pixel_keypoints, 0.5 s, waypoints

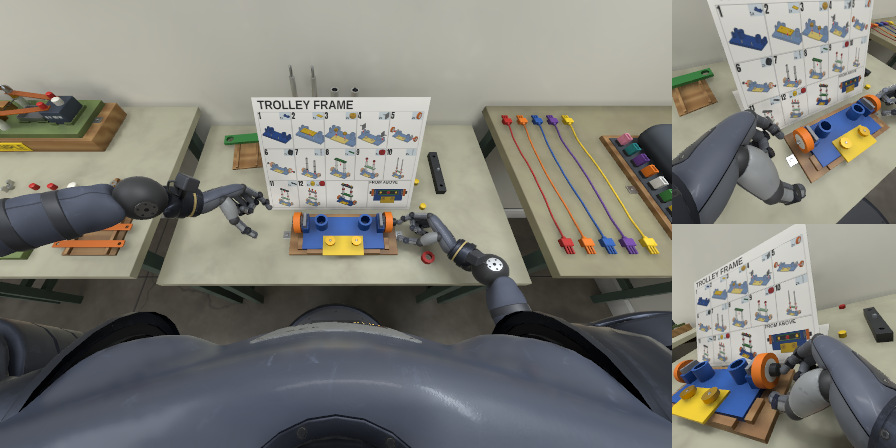R 179 15 635, -87 8 49, 4 -97 22, 16, tips 15 25 124, 15 68 125, 7 44 74, -10 40 66, -22 39 59. L -181 -13 553, 58 59 56, -23 78 -59, 48, tips 15 -4 124, 15 -89 126, 6 -44 74, -10 -41 66, -22 -40 59. Base. Head 0 63. Camera 612, 0 -45 -89

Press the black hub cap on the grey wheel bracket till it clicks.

R605500503557517499557494502t499500500i500502501m500500500r500500500l500500500 L381439500418505504429477496t500500500i500500500m500500499r500500500l500500500 B500500500 E499499
